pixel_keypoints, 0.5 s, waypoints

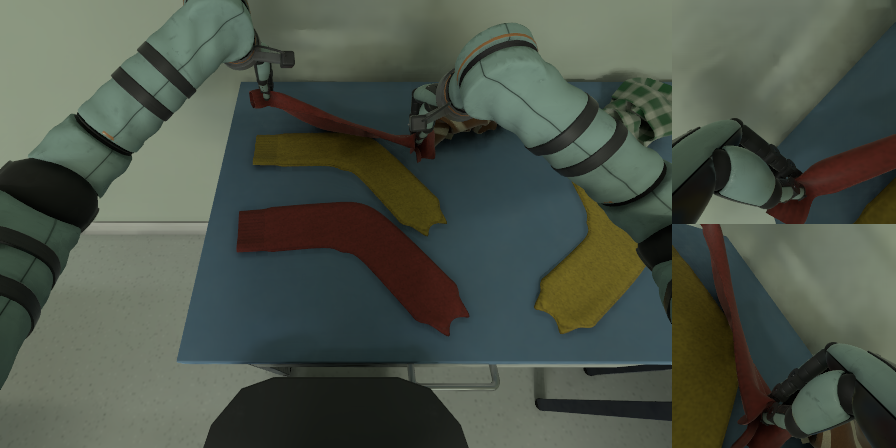R 139 -153 522, 0 48 88, -21 -86 47, 0, tips 13 30 105, 18 42 105, 3 39 104. L -129 -248 574, 0 48 88, 0 88 -48, 0, tips 13 -32 105, 18 -42 106, 3 -41 105. Base. Head 0 48. Camera 1265, 0 -48 -88

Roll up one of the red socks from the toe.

R600268500582371500578359500t506541475i496473483m501490493 L416199504431305503432294503t506458473i496528483m501513491 B501500500
